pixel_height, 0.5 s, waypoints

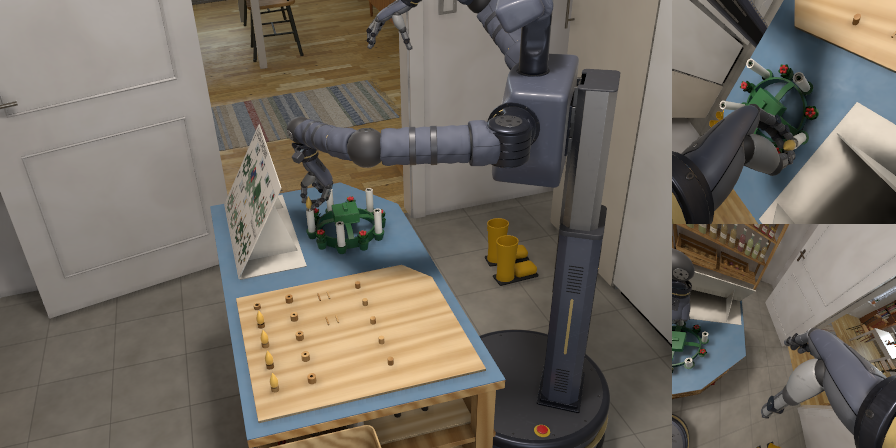R 104 681 2013, 0 100 0, -93 0 36, 96, tips 15 -12 123, 21 106 124, 4 106 125, -13 107 122, -28 104 102. L -156 1038 1754, -44 90 5, -89 -44 9, 11, tips 15 -32 124, 24 -61 126, 6 -56 124, -10 -42 56, -22 -42 51. Base. Camera 1161, -4 54 84, 100 8 0

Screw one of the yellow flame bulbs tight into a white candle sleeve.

R389044480500500500500 L309201123499572500489t500498499i500502500m500500500r500500500l500500500 B500500500
